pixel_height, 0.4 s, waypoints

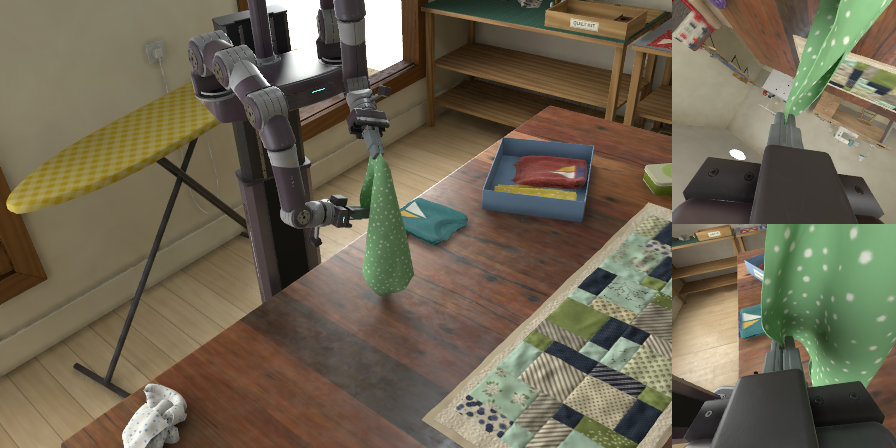R -10 1002 1518, 76 39 53, 59 -7 -80, 5. L 35 802 1482, 18 45 -88, 86 35 36, 2. Base. Camera 1214, -5 56 83, 100 9 0

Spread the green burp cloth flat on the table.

R357210226482521510495 L377151412504492511498 B500500500
